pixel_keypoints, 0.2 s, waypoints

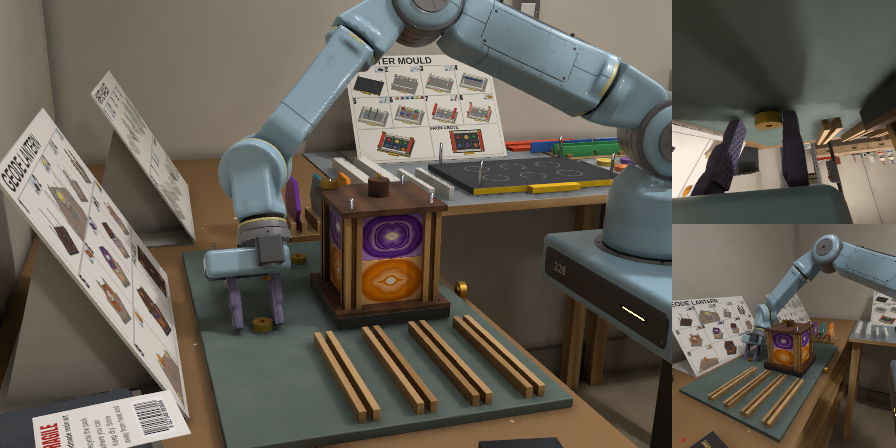R -79 115 926, 14 97 -22, 96 -8 25, 38. Base. Camera 406, 0 -96 -29

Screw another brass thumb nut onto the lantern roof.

R429489490416632498461625498 B500500500
